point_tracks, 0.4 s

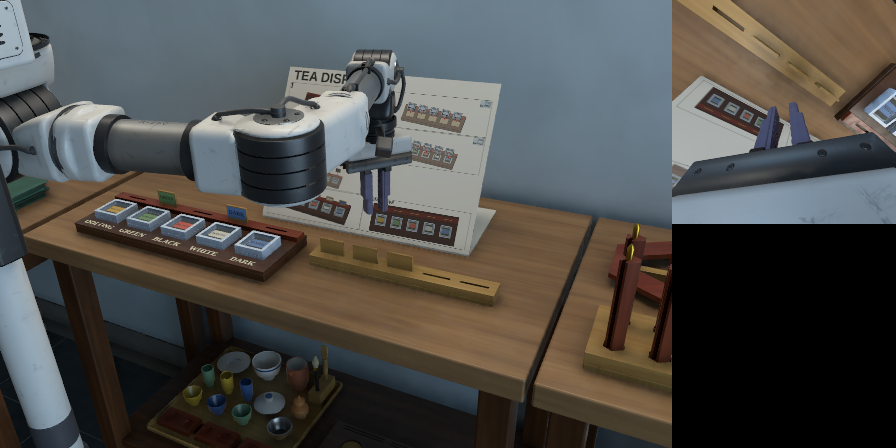R 66 -33 1088, 4 89 45, -94 19 -29, 16. Base. Camera 1377, -4 -89 -46
0: (373.7, 135.4, 1.033)
1: (384.3, 201.7, 1.093)
2: (364.6, 205.4, 1.082)
base: (0.000, 0.000, 0.000)

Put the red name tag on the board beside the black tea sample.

0: (375.5, 138.6, 1.034)
1: (386.5, 204.5, 1.094)
2: (366.6, 208.2, 1.085)
